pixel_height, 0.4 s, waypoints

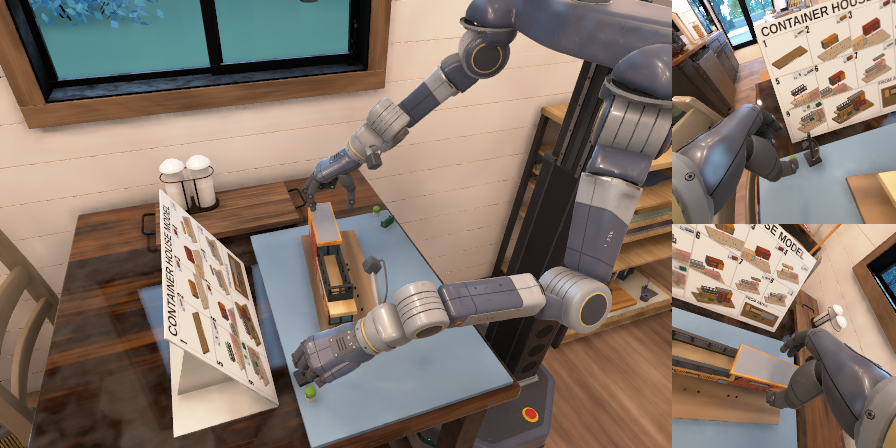R -5 574 829, 0 100 3, -100 0 5, 68, tips 15 5 125, 24 88 126, 6 88 125, -10 40 66, -21 39 60. L -30 662 474, -25 91 32, 91 11 39, 25, tips 15 -19 124, 15 -74 126, 6 -43 75, -10 -40 67, -21 -39 60. Base. Camera 787, 1 61 80, 100 -1 0

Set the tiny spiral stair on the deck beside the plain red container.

R330204213500500500499t500500500i500500500m500500500r500500500l500500500 L304375027504490492499t500500500i500500500m500500500r500501500l500500500 B500500500
